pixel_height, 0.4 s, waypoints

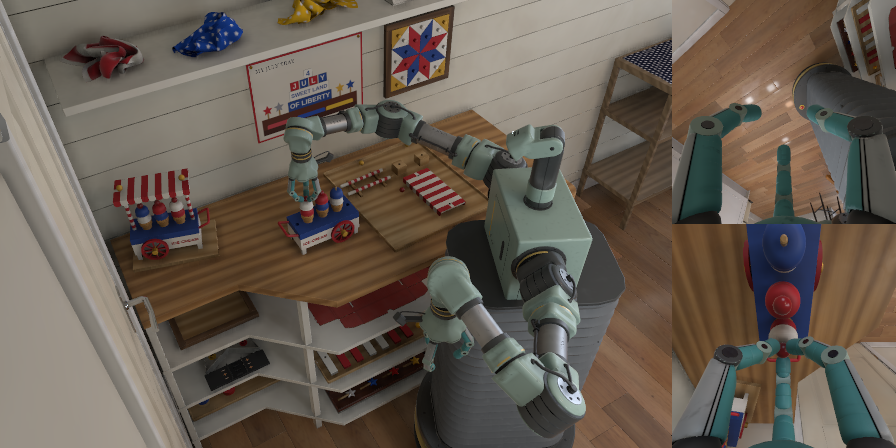R -146 1205 1418, 0 100 0, -3 0 -100, 11, tips 0 -14 145, 11 5 145, -13 6 145. L 175 1117 776, 0 100 0, -44 0 90, 60, tips 0 38 147, 33 -18 146, -33 -19 147. Base. Camera 1395, -3 68 73, 100 4 0

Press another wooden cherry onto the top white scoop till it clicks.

R306200174500500499505t499526483i475484480m528482477 L439352278500500500501t500500499i500500500m500501500 B500500500
